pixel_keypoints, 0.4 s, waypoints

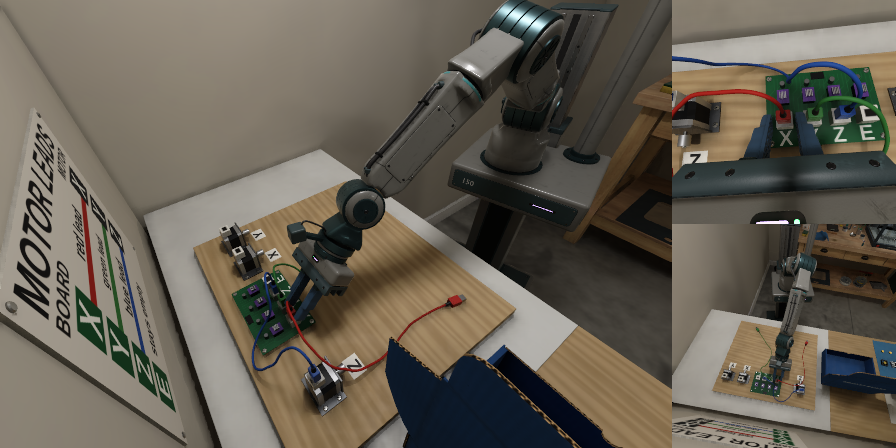R -72 152 560, -50 83 24, -57 -53 64, 27. Base. Camera 1397, -5 -74 -67

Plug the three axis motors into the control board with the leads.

R530474374520574448505549453 B500500500
